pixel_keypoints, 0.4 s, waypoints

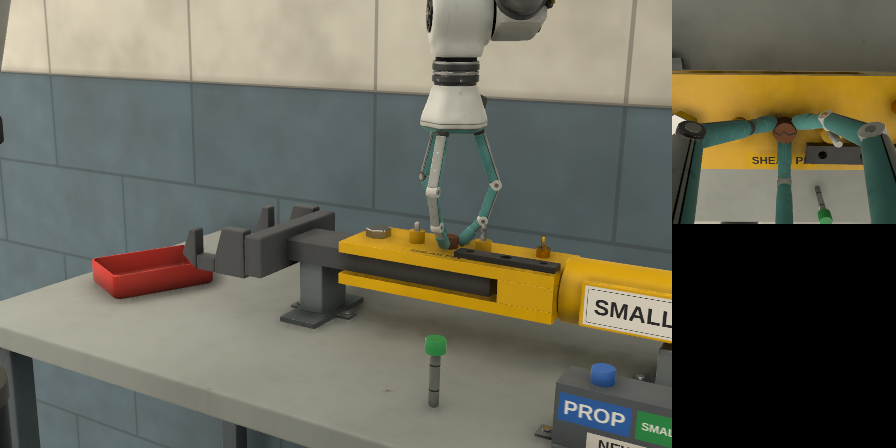R 152 18 1086, 0 97 24, 48 22 -85, 18, tips 0 -14 199, 14 8 199, -14 8 199. Base. Camera 420, 1 -97 -24

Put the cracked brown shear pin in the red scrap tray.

R617357495607489489618495500t500517494i480490492m521487491 B500500500
